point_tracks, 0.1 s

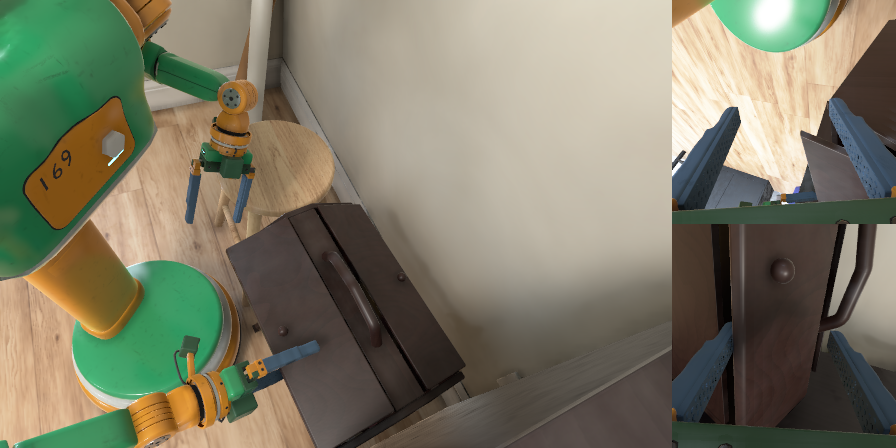R -59 219 659, 75 -12 65, 46 -61 -64, 80. L -229 -15 772, -30 85 43, 81 -1 59, 80. Camera 1245, 12 -52 -85
0: (229.5, 387.6, 0.581)
1: (286.2, 371.1, 0.691)
2: (311.1, 346.1, 0.627)
10: (225.3, 156.4, 0.720)
11: (238.6, 214.9, 0.802)
12: (186.4, 215.1, 0.743)

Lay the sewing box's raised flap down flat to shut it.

0: (228.1, 389.9, 0.585)
1: (284.9, 372.6, 0.695)
2: (309.0, 347.7, 0.630)
10: (225.3, 156.4, 0.721)
11: (238.5, 214.9, 0.802)
12: (186.5, 215.1, 0.743)
